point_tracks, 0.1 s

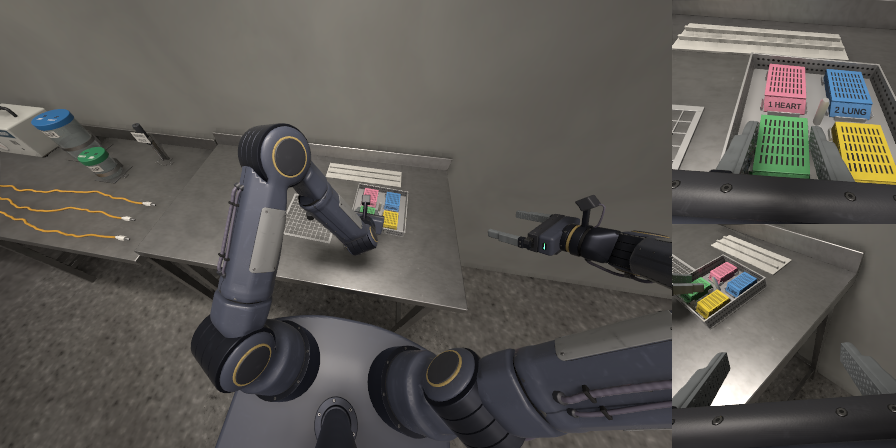R 465 0 606, -42 -24 87, 86 -43 29, 110. L 109 -42 785, 20 -37 91, 97 19 -14, 51. Base. Camera 656, 0 -57 -82
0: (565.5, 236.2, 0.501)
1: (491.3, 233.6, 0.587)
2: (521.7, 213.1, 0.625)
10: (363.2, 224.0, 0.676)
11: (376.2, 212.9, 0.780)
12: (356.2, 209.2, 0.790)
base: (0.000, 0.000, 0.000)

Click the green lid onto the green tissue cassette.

0: (565.3, 235.7, 0.502)
1: (491.3, 233.3, 0.588)
2: (521.5, 212.9, 0.626)
10: (363.2, 223.5, 0.678)
11: (374.6, 213.5, 0.784)
12: (357.5, 210.2, 0.792)
